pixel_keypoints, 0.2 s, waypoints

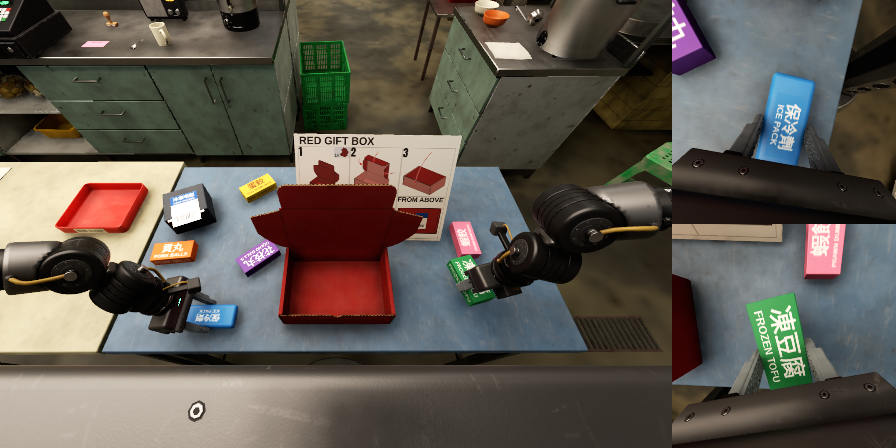R 322 139 612, -4 41 91, 97 -21 14, 54. L -318 225 643, 34 53 78, 0 83 -56, 55. Base. Head 0 56. Camera 684, 0 -56 -83

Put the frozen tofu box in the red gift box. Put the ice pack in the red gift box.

R668568499624592500648583498 L316604447356650458365607452
